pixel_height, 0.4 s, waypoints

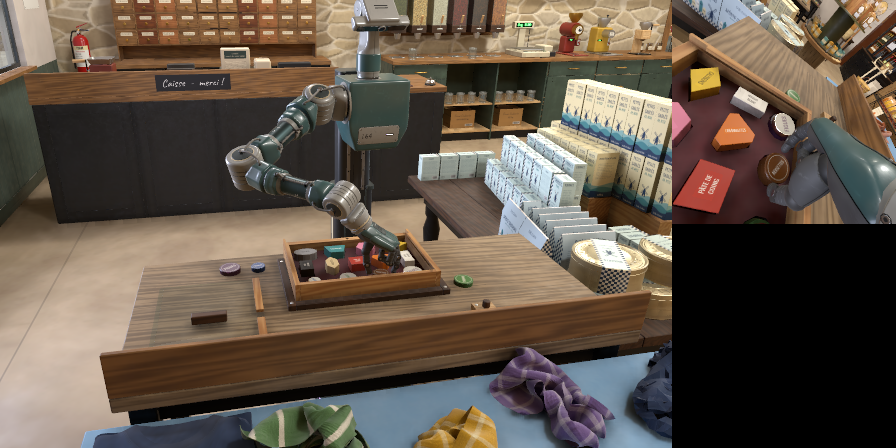R 120 647 1193, 0 100 0, 100 0 3, 31, tips 14 15 124, 16 77 126, 6 45 63, -10 42 57, -22 41 52. Base. Camera 699, 0 40 92, 100 -1 0

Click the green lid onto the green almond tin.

R409252092500516500512t501493500i499509500m500499510r500498506l500499505 B500500500
